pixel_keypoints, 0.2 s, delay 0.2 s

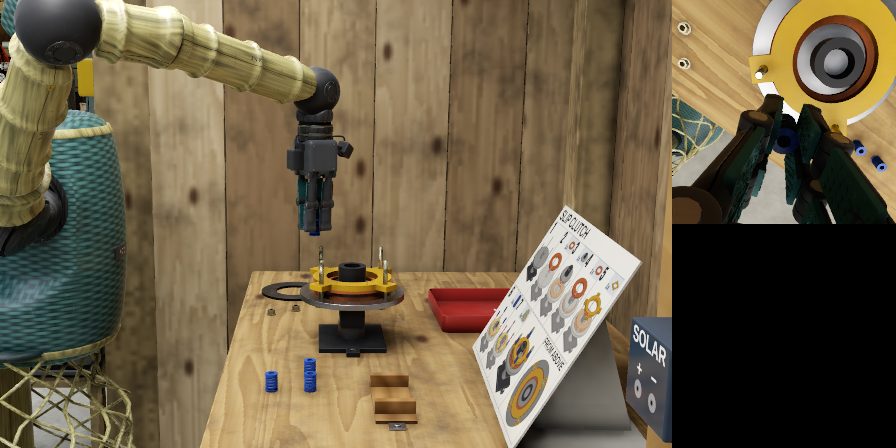R -39 -7 1566, -1 98 18, 41 17 -90, 14. Base. Camera 512, 1 -98 -19

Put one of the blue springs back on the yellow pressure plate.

R485411527483506523488508532 B500500500
